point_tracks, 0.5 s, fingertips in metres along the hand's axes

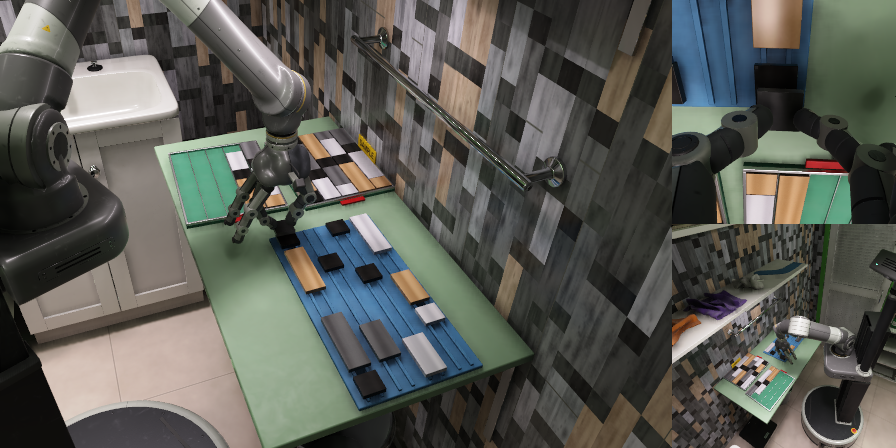R -113 -13 1232, -6 80 60, -93 18 -33, 17, tips 0 -22 176, 30 99 175, 0 19 178, -30 101 174. Base. Camera 818, 3 -79 -62
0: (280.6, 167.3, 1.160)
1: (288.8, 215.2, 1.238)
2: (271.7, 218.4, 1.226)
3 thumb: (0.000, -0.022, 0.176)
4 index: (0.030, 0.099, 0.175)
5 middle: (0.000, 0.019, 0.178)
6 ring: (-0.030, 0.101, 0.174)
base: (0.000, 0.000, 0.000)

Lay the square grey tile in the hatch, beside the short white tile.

0: (262.5, 138.1, 1.246)
1: (266.9, 185.3, 1.322)
2: (257.2, 186.7, 1.314)
3 thumb: (0.000, -0.010, 0.172)
5 middle: (0.000, 0.002, 0.171)
